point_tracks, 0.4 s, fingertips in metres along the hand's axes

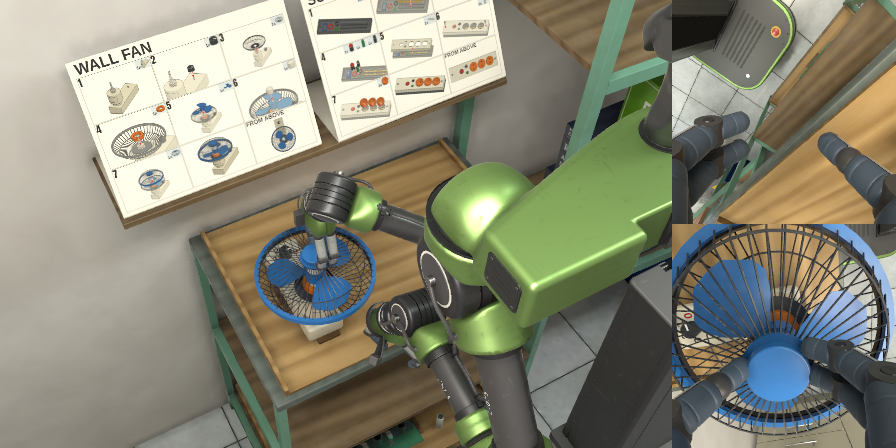R -33 56 1582, 0 67 75, 38 69 -62, 39, tips 0 -34 144, 12 21 147, -12 24 146. L 122 246 1559, 20 54 82, -85 -32 42, 51, tips 0 35 146, 12 -34 147, -12 -34 146. Base. Camera 2354, -1 -64 -77
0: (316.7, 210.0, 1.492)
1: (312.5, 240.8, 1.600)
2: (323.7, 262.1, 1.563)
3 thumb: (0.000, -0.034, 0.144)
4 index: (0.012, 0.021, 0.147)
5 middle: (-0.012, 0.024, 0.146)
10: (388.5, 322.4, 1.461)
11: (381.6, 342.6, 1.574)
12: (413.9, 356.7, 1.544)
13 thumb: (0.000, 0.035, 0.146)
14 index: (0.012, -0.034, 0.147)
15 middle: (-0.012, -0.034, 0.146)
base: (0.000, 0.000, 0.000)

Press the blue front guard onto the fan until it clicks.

0: (317.9, 216.4, 1.506)
1: (315.0, 249.1, 1.609)
2: (323.4, 265.0, 1.582)
3 thumb: (0.000, -0.004, 0.134)
4 index: (0.012, -0.005, 0.136)
5 middle: (-0.012, -0.002, 0.136)
10: (389.1, 322.6, 1.461)
11: (381.9, 342.8, 1.574)
12: (414.4, 356.9, 1.544)
